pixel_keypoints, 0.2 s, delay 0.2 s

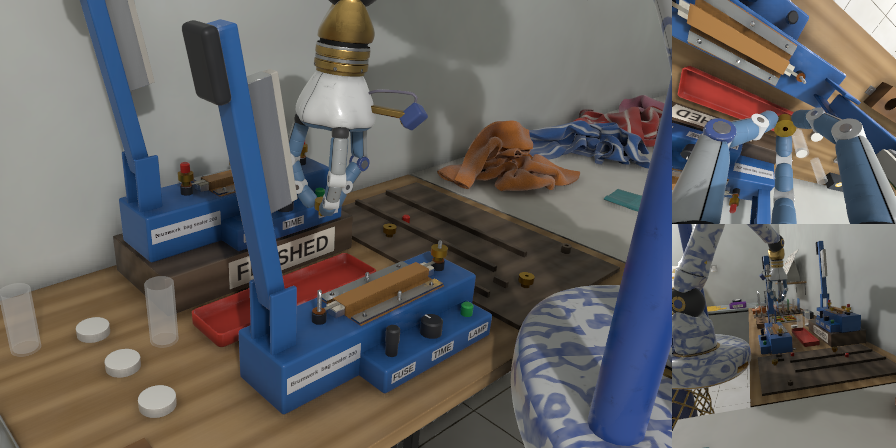R -13 -30 798, -12 93 35, -75 15 -64, 17, tips 0 -16 146, 15 9 146, -15 8 146. Base. Camera 528, 3 -90 -43

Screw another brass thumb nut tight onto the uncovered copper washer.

R497401478493548472478554484t500508497i490494495m510494495 B500500500
